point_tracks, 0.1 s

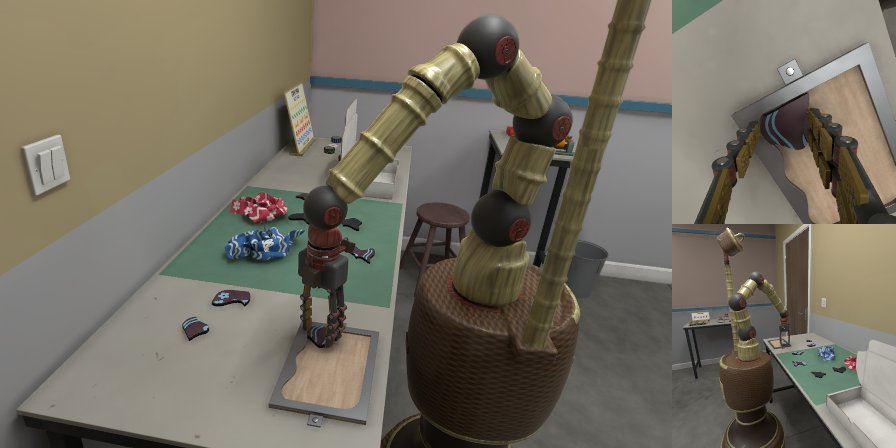R -33 219 978, -5 90 44, 81 29 -51, 57. Base. Camera 653, 5 -90 -43
0: (321.4, 278.5, 0.925)
1: (305.2, 319.3, 0.997)
2: (334.0, 334.0, 0.958)
base: (0.000, 0.000, 0.000)

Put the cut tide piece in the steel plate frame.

0: (321.4, 278.7, 0.927)
1: (303.4, 318.6, 1.001)
2: (336.0, 335.1, 0.957)
